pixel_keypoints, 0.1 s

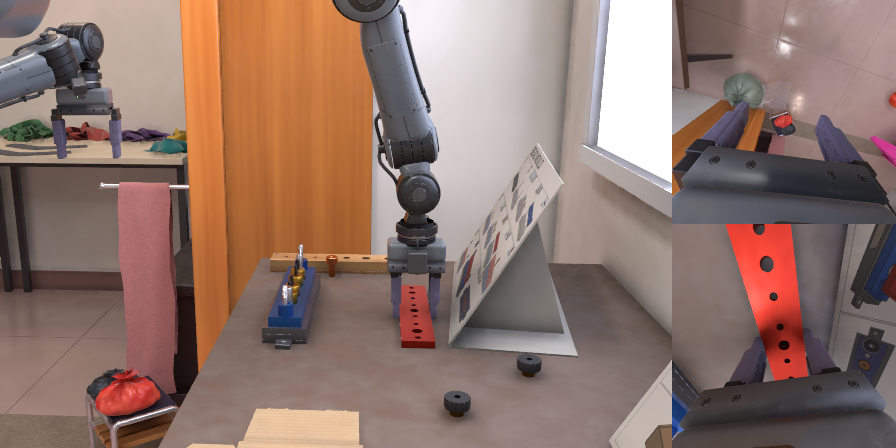R 135 146 1243, 0 97 25, 100 1 -5, 52. L -482 -141 1415, 0 97 25, -100 1 -5, 94. Base. Camera 466, 0 -97 -25

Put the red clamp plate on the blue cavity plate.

R579524500559624500595625500 L249298500 B500500500
